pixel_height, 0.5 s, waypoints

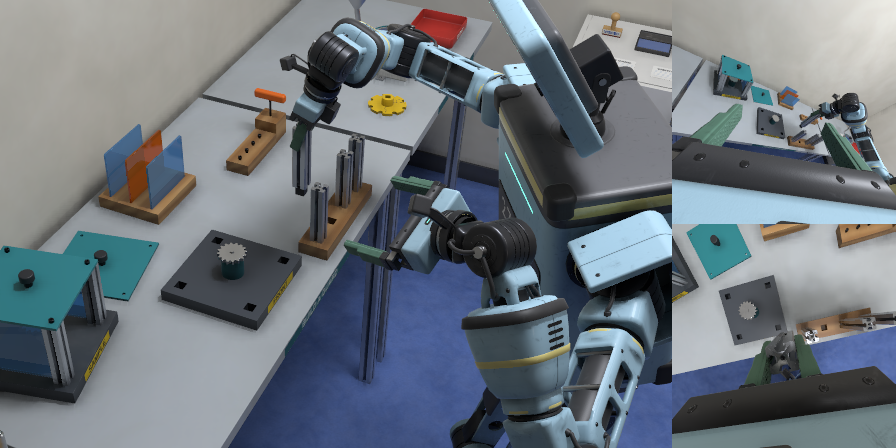R -38 1004 1538, -28 95 13, 40 0 92, 30. L 84 794 1027, -69 29 66, 55 -39 74, 110. Base. Camera 1325, 2 62 78, 100 -3 0

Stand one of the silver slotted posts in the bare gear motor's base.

R256222217500498501470 L376215530500500500500 B500500500
